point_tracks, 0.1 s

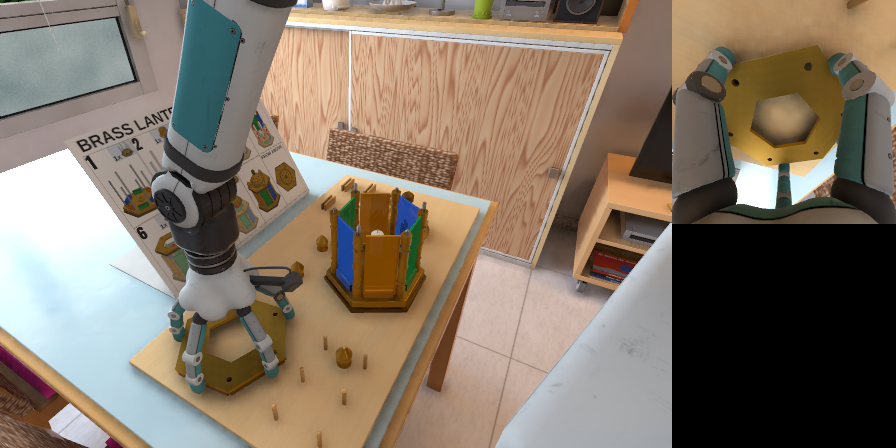R -152 168 566, 1 82 57, -85 31 -42, 153, tips 0 -89 146, 79 -26 147, 48 65 147, -48 67 147, -84 -26 146. Camera 488, -1 -82 -58
0: (217.2, 276.1, 0.497)
1: (285.4, 312.0, 0.602)
2: (172.8, 362.4, 0.530)
3: (0.000, -0.089, 0.146)
4: (0.079, -0.026, 0.147)
5: (0.048, 0.065, 0.147)
6: (-0.048, 0.067, 0.147)
7: (-0.084, -0.026, 0.146)

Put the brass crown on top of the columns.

0: (211.1, 254.1, 0.475)
1: (278.5, 296.9, 0.578)
2: (171.2, 342.8, 0.512)
3: (0.000, -0.076, 0.150)
4: (0.053, -0.017, 0.150)
5: (0.033, 0.046, 0.150)
6: (-0.034, 0.045, 0.151)
7: (-0.055, -0.018, 0.151)
